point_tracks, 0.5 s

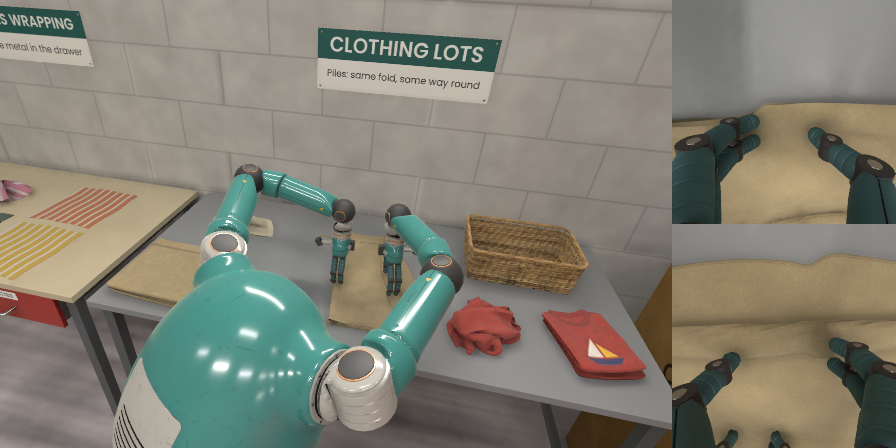R 168 177 1244, -4 85 52, 8 52 -85, 92, tips 0 -55 145, 12 54 147, -12 54 147. L 12 161 1285, -4 85 52, 19 -50 84, 50, tips 0 34 145, 12 -33 146, -12 -33 147. Base. Camera 828, 4 -85 -52
0: (392.6, 247.8, 1.182)
1: (384.8, 268.0, 1.291)
2: (391.7, 290.7, 1.196)
3: (0.000, -0.055, 0.145)
4: (0.012, 0.054, 0.147)
5: (-0.012, 0.054, 0.147)
10: (340.5, 241.9, 1.222)
11: (340.5, 265.8, 1.314)
12: (336.6, 278.8, 1.256)
13: (0.000, 0.034, 0.145)
14: (0.012, -0.033, 0.146)
15: (-0.012, -0.033, 0.147)
base: (0.000, 0.000, 0.000)

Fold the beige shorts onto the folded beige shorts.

0: (392.4, 249.6, 1.185)
1: (384.6, 269.6, 1.295)
2: (391.5, 292.4, 1.199)
3: (0.000, -0.054, 0.145)
4: (0.012, 0.055, 0.147)
5: (-0.012, 0.054, 0.146)
10: (340.5, 242.4, 1.224)
11: (340.5, 266.3, 1.316)
12: (336.5, 279.3, 1.257)
